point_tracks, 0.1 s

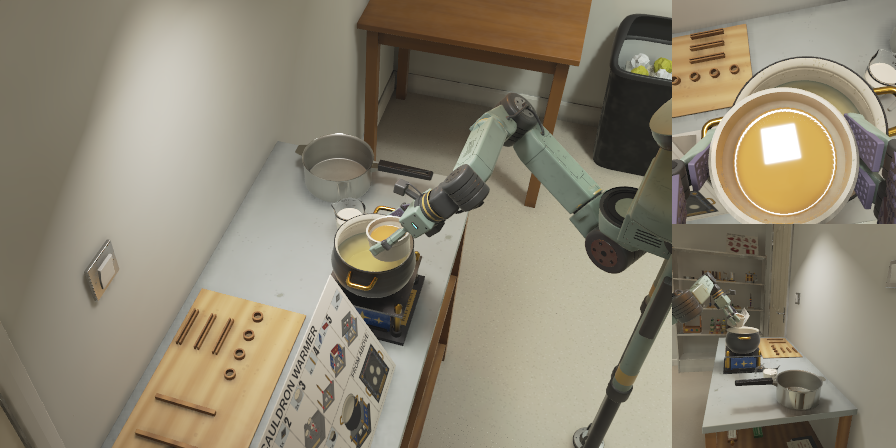R 107 24 1694, -57 38 73, 46 -58 67, 91. Base. Camera 1506, -1 -69 -72
0: (421.8, 212.5, 1.606)
1: (373.9, 250.2, 1.656)
2: (395.8, 219.3, 1.731)
base: (0.000, 0.000, 0.000)

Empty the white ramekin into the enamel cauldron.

0: (419.8, 208.2, 1.605)
1: (375.3, 247.5, 1.657)
2: (395.3, 221.0, 1.726)
